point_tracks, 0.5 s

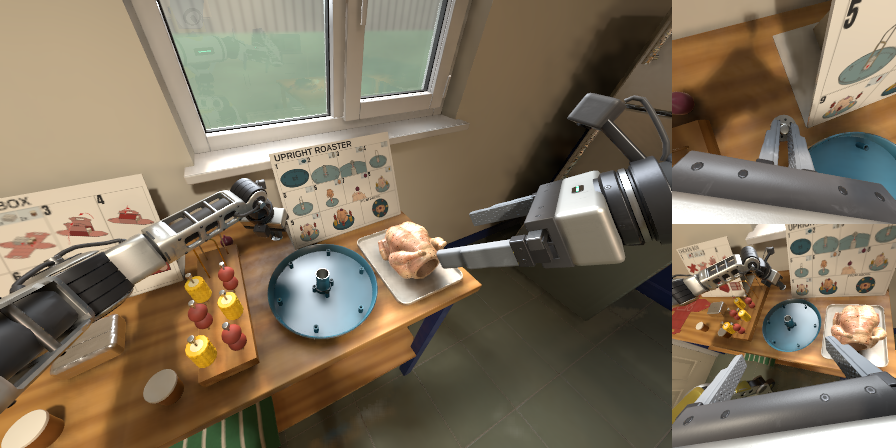R 168 14 296, -59 23 78, 67 -40 63, 110. L -182 28 697, 4 43 90, 99 8 -8, 12. Base. Head 6 41. Camera 557, 0 -75 -66
0: (608.5, 208.0, 0.203)
1: (448.1, 259.4, 0.255)
2: (481.0, 215.0, 0.336)
10: (261.1, 213.6, 0.589)
11: (279.5, 232.8, 0.696)
12: (269.0, 231.9, 0.698)
base: (0.000, 0.000, 0.000)
head: (0.108, 0.718)

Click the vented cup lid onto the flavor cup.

0: (608.5, 208.0, 0.203)
1: (448.0, 259.4, 0.255)
2: (481.1, 215.1, 0.336)
10: (285.7, 225.2, 0.508)
11: (300.9, 245.4, 0.614)
12: (293.6, 244.4, 0.617)
